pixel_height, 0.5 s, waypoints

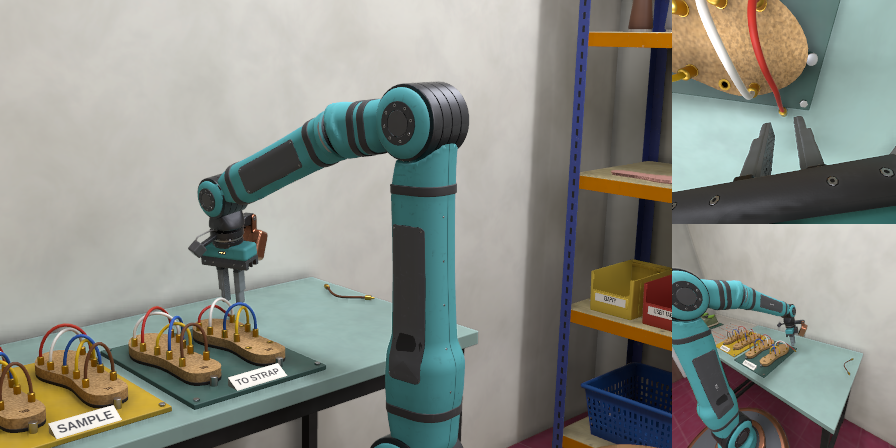R -212 553 1834, 6 99 10, -89 1 46, 24. Camera 627, 0 21 98, 100 -1 0

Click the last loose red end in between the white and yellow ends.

R235318024501503501500
